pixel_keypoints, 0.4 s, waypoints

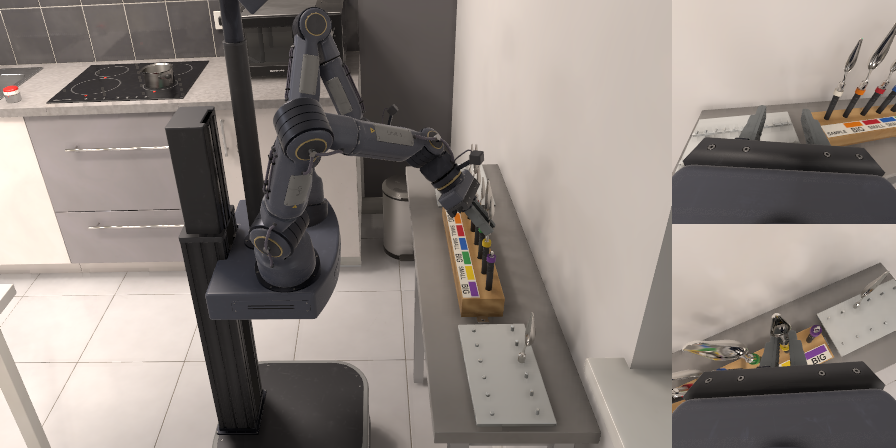R 328 5 1384, 65 74 15, -39 50 -77, 12. L 276 -200 1782, 94 29 -16, -30 51 -81, 50. Base. Camera 916, -5 -85 -52

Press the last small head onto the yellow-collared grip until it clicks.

R615448504650506501649513508 L556375500595400500599384500 B500500501
